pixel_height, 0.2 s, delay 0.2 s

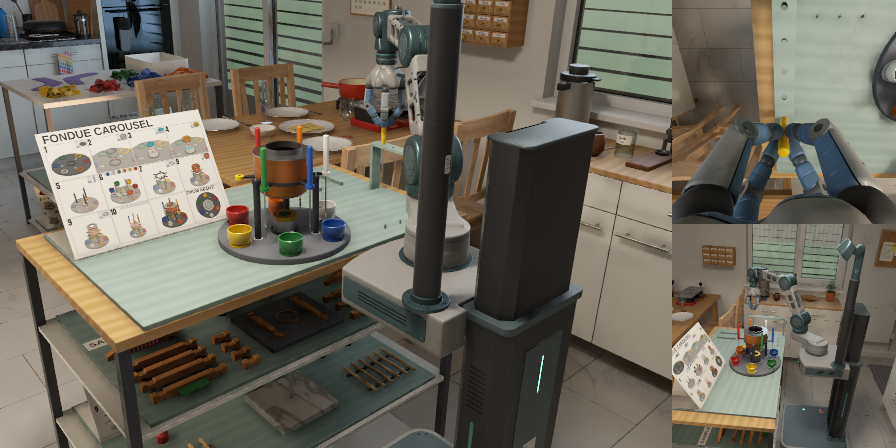R 142 445 1834, 0 100 0, -100 0 8, 10, tips 0 -15 158, 15 0 158, 0 14 159, -15 0 158. Base. Camera 673, 0 39 92, 100 -1 0

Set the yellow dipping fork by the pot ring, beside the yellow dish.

R383116238500500500490t500516490i475500483m500475483r525500484 B500500500
